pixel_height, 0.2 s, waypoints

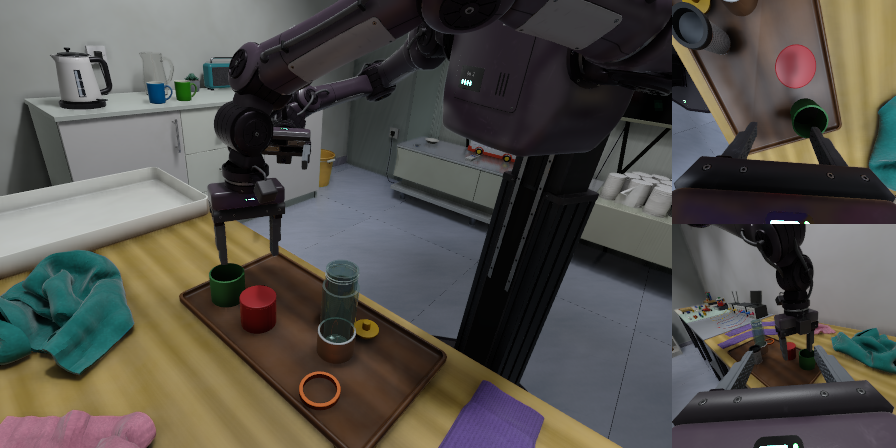R -94 235 709, 3 14 -99, -100 0 -3, 85. L -123 342 540, 0 100 0, -91 0 -42, 75. Base. Camera 427, 3 46 89, 100 -7 0

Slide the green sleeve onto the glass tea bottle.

R279160192500500500500 L249250086 B519500500
